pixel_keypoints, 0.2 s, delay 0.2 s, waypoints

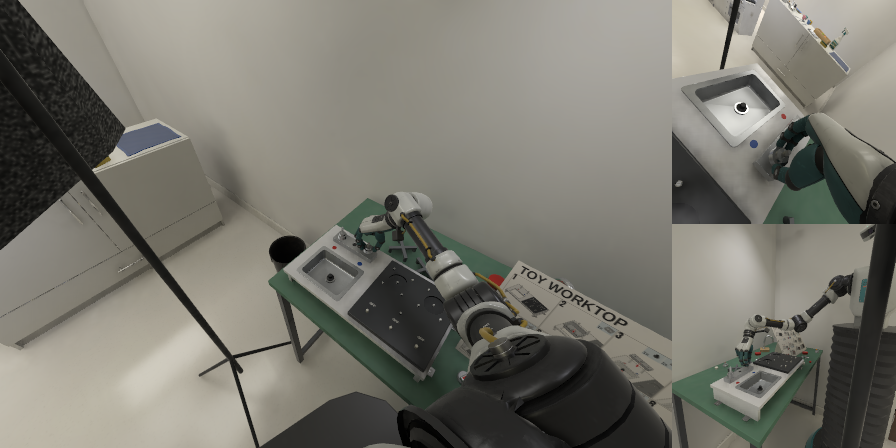R 108 76 857, -2 73 69, -92 -28 27, 23, tips 15 28 124, 23 66 125, 6 66 125, -10 43 56, -22 42 51. Base. Head -30 44. Camera 1568, 0 -72 -70

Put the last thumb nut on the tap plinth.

R536495506535537506527533504t502513496i499494498m500494498r500500500l501499500 B500500500 E501500
